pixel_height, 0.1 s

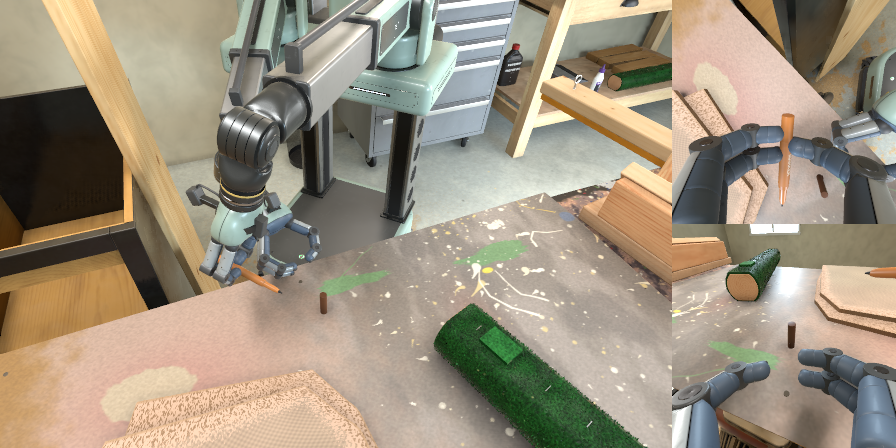R -60 606 521, 60 42 -68, -74 -3 -67, 26, tips 0 -22 129, 12 21 130, -12 21 130. L -163 526 446, -24 97 -3, 41 13 90, 4, tips 0 13 129, 12 -8 130, -12 -8 130. Camera 657, 0 69 72, 100 0 0

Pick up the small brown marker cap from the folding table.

R305271076489484484501t500500500i500501500m500501500 L225248180510473508496t500485489i500513492m500513492
